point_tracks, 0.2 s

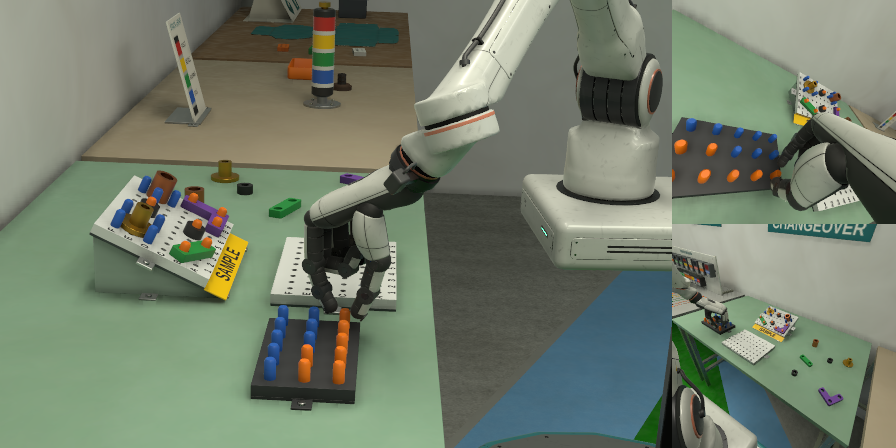R 11 100 1441, -2 95 31, -84 -19 50, 8, tips 21 46 176, 25 87 178, 7 62 106, -14 57 94, -30 55 84. Camera 591, 3 -95 -31
0: (346.3, 211.7, 1.404)
1: (352.9, 302.8, 1.434)
2: (334.8, 298.1, 1.448)
3: (0.021, 0.046, 0.176)
4: (0.025, 0.087, 0.178)
5: (0.007, 0.062, 0.106)
6: (-0.014, 0.057, 0.094)
7: (-0.030, 0.055, 0.084)

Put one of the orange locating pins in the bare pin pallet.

0: (346.4, 218.0, 1.406)
1: (351.2, 308.6, 1.438)
2: (336.3, 304.6, 1.449)
3: (0.021, 0.049, 0.176)
4: (0.025, 0.084, 0.178)
5: (0.006, 0.062, 0.105)
